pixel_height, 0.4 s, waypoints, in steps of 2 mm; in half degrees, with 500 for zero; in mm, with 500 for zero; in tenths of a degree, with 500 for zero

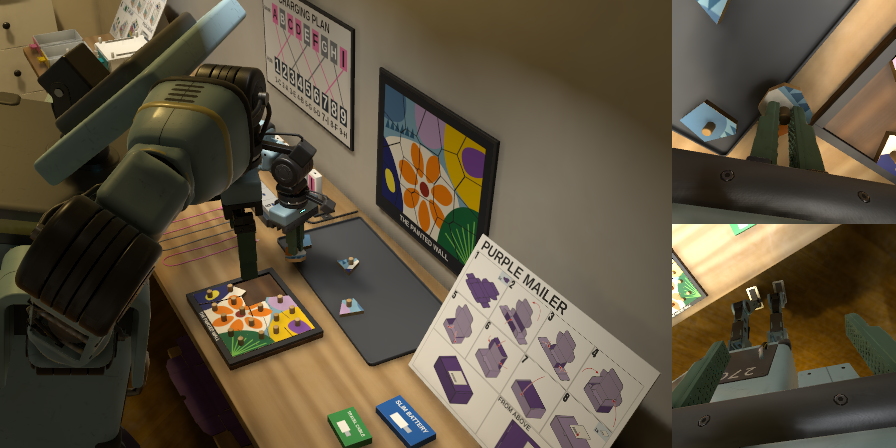R -124 579 849, 0 100 0, 22 0 -97, 110. L -95 1004 1454, 0 100 1, -63 1 -78, 11. Base. Camera 1873, 0 54 84, 100 0 0

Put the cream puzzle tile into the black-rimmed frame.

R242243647500500501500 L279257434499416500496
